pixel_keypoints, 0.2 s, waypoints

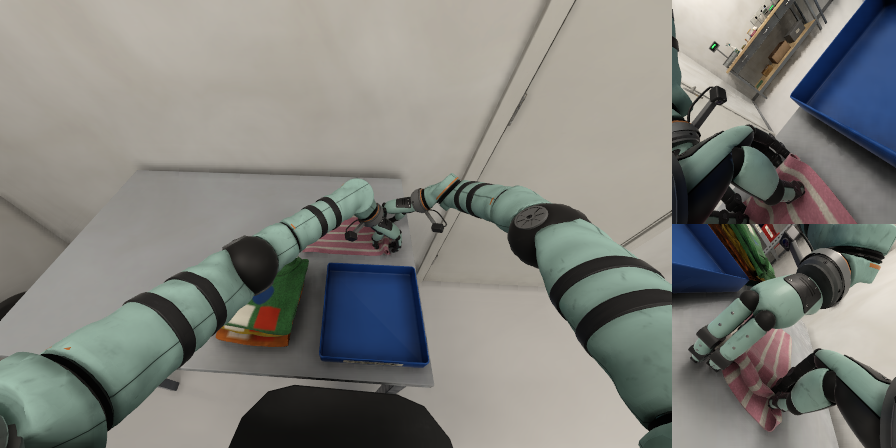R 148 -6 750, -19 50 85, -96 -27 -5, 0, tips 13 33 105, 18 44 106, 3 40 106. L 135 65 703, -2 61 79, -99 -11 6, 28, tips 12 -20 105, 17 -67 106, 3 -54 105. Base. Camera 595, -1 -64 -77

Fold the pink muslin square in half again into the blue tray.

R564460500t501510497i499492498m501496498 L554494505538532504552535505t500495500i500505500m500505500 B500500500
